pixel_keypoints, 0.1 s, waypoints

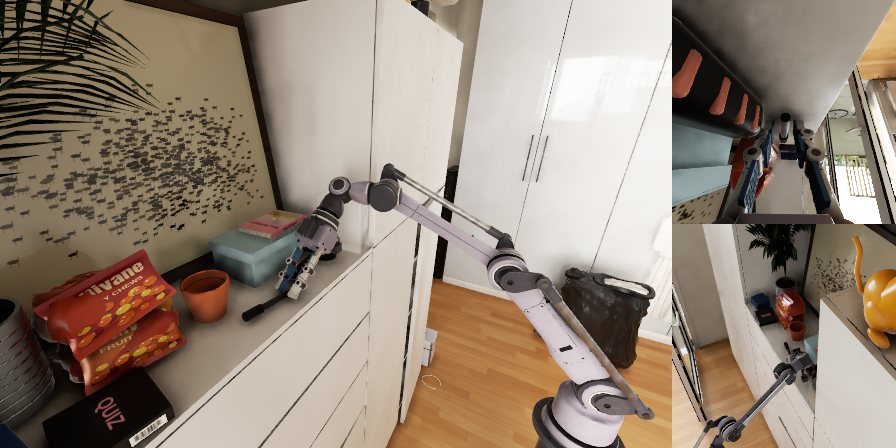R -96 128 631, -46 86 -23, 77 25 -59, 25. Camera 375, 0 -93 -37

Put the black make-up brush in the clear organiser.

R480516499450588489456594512
